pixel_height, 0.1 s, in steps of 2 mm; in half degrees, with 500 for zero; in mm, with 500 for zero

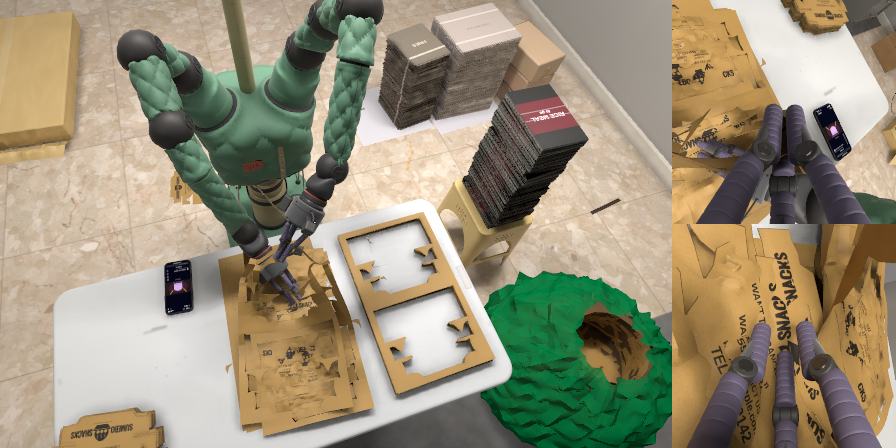R -73 1226 433, 60 51 -61, 36 -86 -36, 24. L -101 955 440, -50 56 -67, -67 -73 -11, 5. Camera 1989, 3 87 49, 100 -4 0

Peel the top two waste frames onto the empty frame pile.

R296296379501500501501 L280257525500500500495
